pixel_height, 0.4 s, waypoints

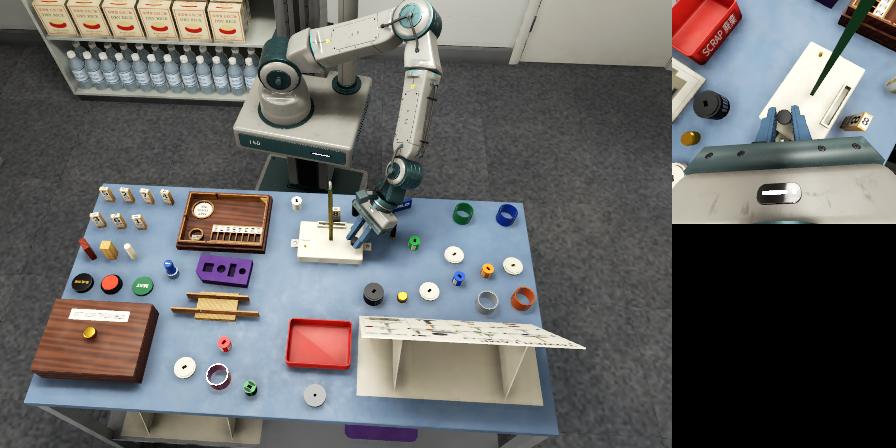R 47 1174 698, -51 79 -34, -56 0 83, 20. Base. Camera 1234, 0 84 54, 100 0 0

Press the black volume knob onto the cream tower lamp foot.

R354240053500500500480 B500500500
